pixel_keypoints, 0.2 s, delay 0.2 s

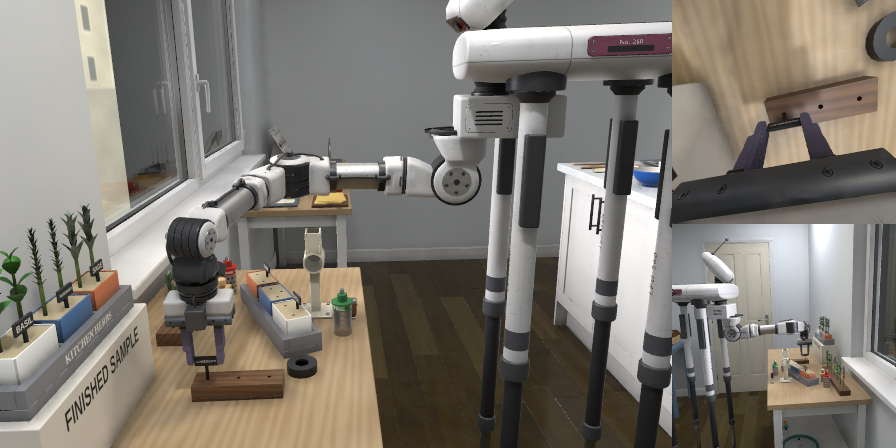R -230 233 960, 2 94 33, 100 -3 3, 41. Base. Camera 539, -3 -97 -25

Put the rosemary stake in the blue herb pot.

R370559520362650522392650516 B500500500
